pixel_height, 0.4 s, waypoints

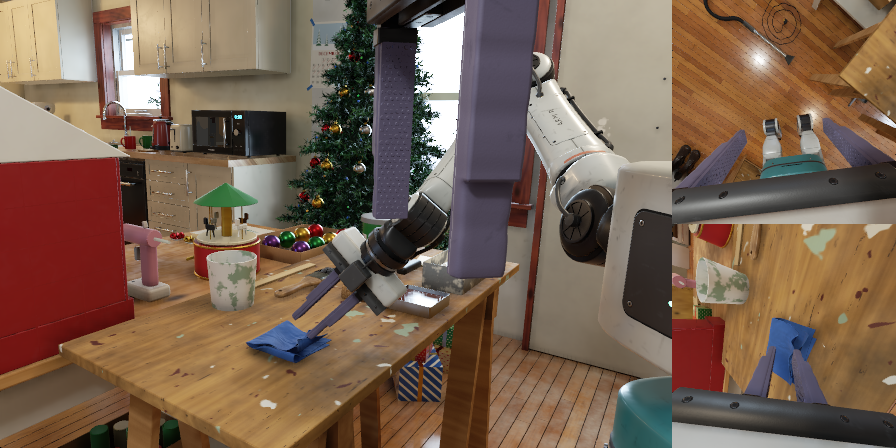R -38 324 773, -61 73 30, 65 68 -33, 28. L 53 57 288, 0 100 0, -18 0 98, 128. Camera 375, 0 20 98, 100 -2 0

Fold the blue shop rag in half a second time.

R311309071487500472515 L423220318
